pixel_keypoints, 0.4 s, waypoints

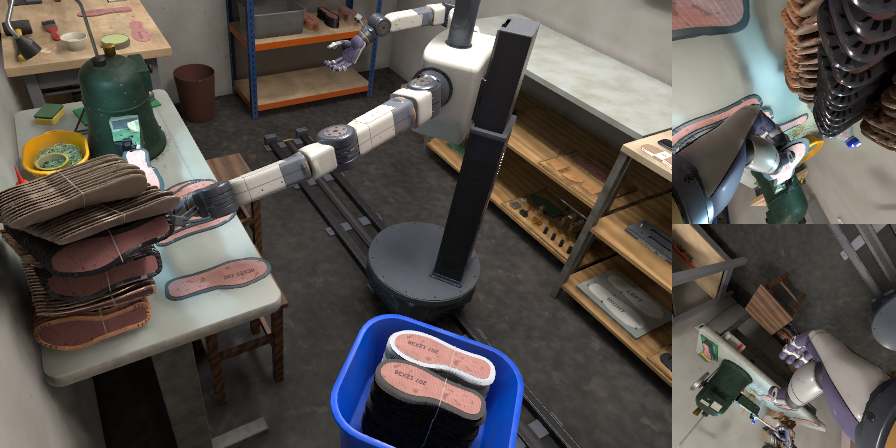R -25 -634 1933, -85 29 -44, -15 67 72, 47, tips 15 16 124, 21 78 126, 4 78 126, -13 78 122, -28 80 109. L -457 -55 1252, -86 -45 26, 22 -77 -60, 0, tips 16 -34 124, 20 -49 125, 4 -48 126, -13 -47 122, -28 -49 109. Base. Camera 1706, 6 -76 -65

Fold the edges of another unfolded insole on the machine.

R519241500494234498491262502t500500500i500500500m500500500r500499500l500500500 L351498500313458498313472501t500487496i500506498m501506497r500500500l500500500 B500500500
